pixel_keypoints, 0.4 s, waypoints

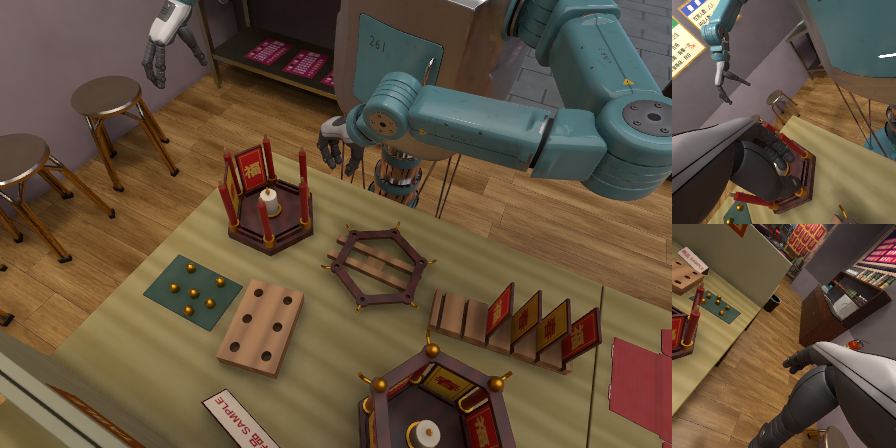R -346 -342 826, -3 60 80, -66 59 -47, 96, tips 15 -12 123, 24 105 124, 6 106 125. L 11 -114 711, -1 59 81, 73 56 -40, 19, tips 15 -30 125, 24 -64 126, 6 -63 125. Base. Camera 1500, 3 -60 -80

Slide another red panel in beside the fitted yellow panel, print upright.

R327187500367256500323287500i500500500m500500500 L582395441579474450561460447t500500500i500499500m500500500
